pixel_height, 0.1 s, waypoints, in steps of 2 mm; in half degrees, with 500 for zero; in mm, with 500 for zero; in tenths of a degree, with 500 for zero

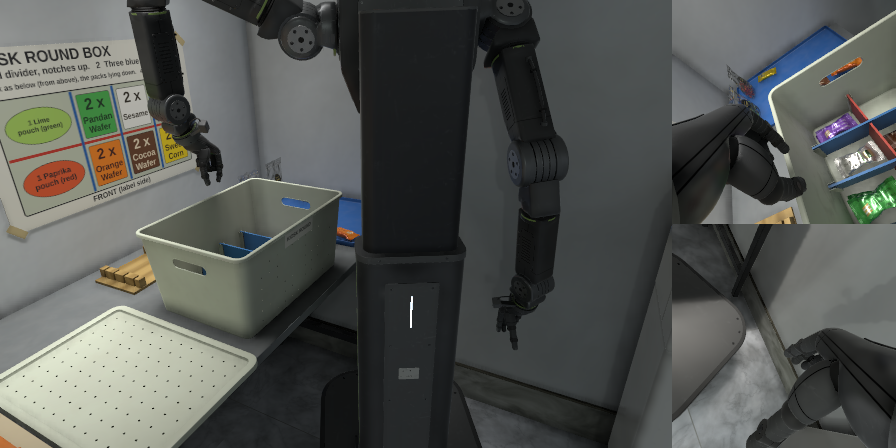R 410 745 936, 0 98 -21, -1 21 98, 81, tips 13 -10 103, 18 89 104, 3 90 105, -11 90 102, -24 88 86. L -314 346 1068, 6 98 -17, -34 -13 -93, 18, tips 12 -18 104, 13 -61 105, 6 -37 62, -8 -34 55, -18 -33 50. Base. Camera 1317, -1 41 91, 100 3 0

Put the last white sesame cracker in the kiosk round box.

R507336286500500500500t500500500i500500500m500500500r500500500l500500500 L250171486500501501516t500511500i500489500m500500500r500500500l500500500
